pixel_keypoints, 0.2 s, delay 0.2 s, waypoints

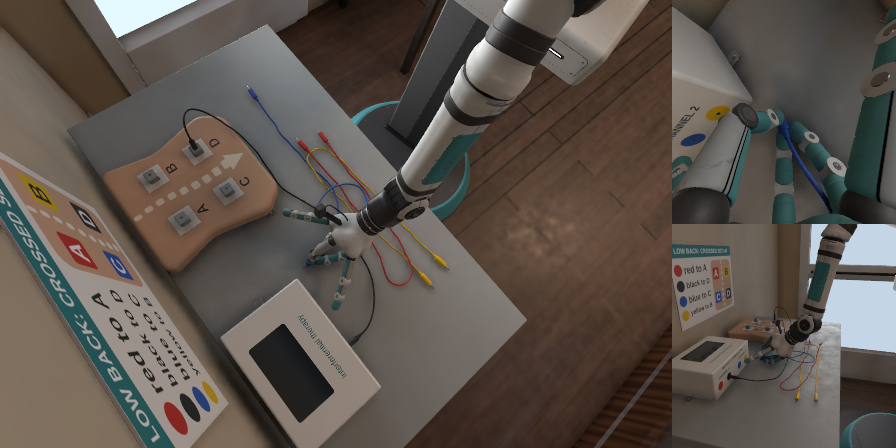R -45 75 795, -70 50 50, 53 -10 84, 8, tips 0 -14 146, 113 -36 129, 7 9 148, -7 9 148, -113 -36 129. Base. Camera 804, 11 -28 -95

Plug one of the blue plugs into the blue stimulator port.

R518509499477550504482548495t500500499i499500500m492491496r509489492l500499500 B500500500
